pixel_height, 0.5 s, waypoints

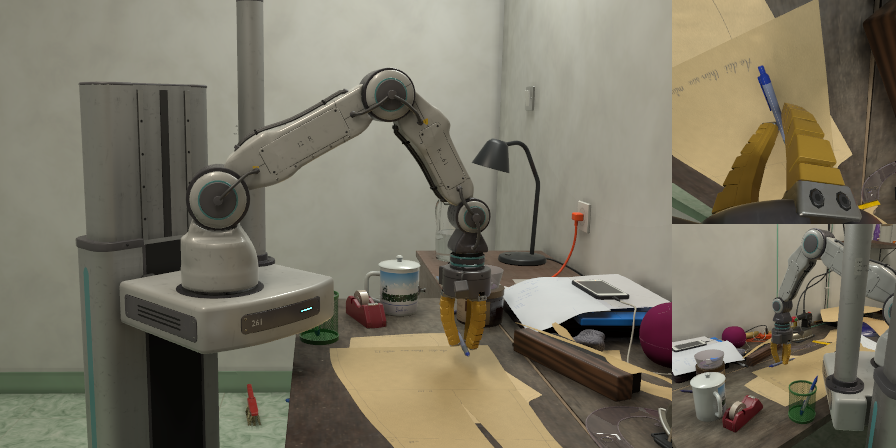R 244 436 1308, 0 100 0, 100 0 -1, 15. Camera 478, 0 16 99, 100 0 0

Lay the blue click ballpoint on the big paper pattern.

R460362009500500501517
